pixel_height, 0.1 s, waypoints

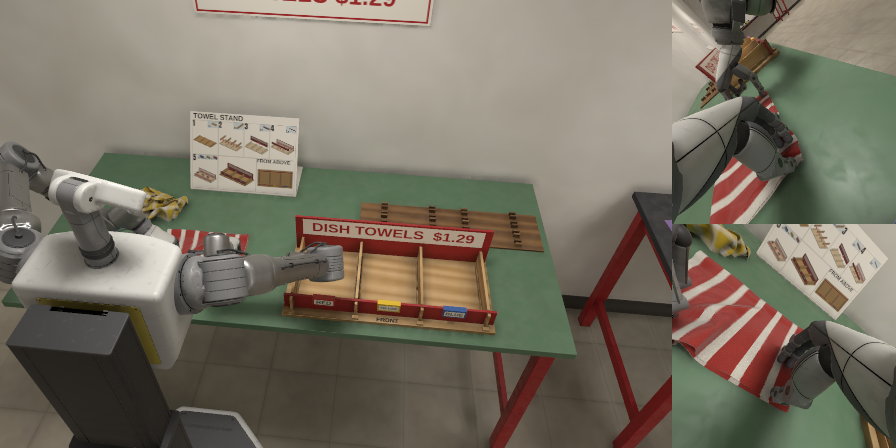R -343 1346 1186, 0 100 1, 10 -1 99, 39, tips 14 23 134, 25 78 135, 7 78 135, -11 43 71. L -546 1346 1182, 2 100 -1, -98 2 21, 22, tips 15 -30 134, 26 -68 135, 7 -70 135, -11 -44 71. Base. Camera 1363, 1 70 72, 100 -1 0

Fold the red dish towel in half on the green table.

R228263017500498500501t500500500i501500499m500501500r500500500 L167264014501500500506t499504500i500495500m500495500r500500499 B500500500
